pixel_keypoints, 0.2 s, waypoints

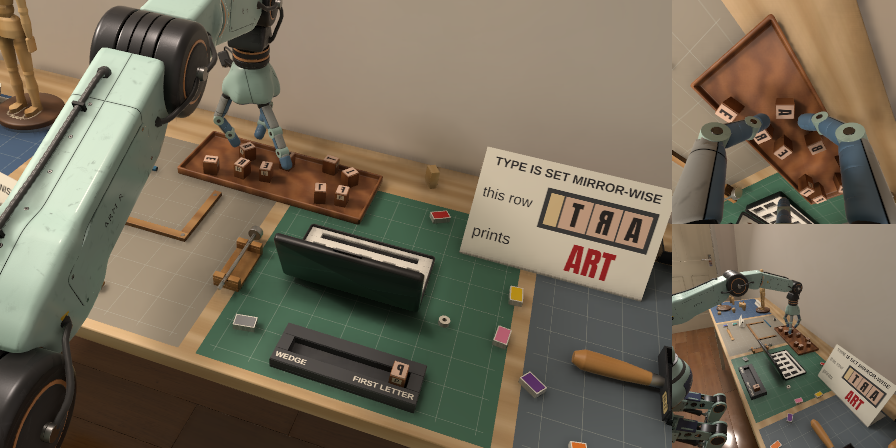R -149 -149 1151, -8 76 64, 99 -1 14, 95, tips 0 -27 147, 23 13 146, -98 56 127. Base. Camera 694, 7 -76 -64

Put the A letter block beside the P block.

R414289511380378511448380511t500500499i500500500m500500499
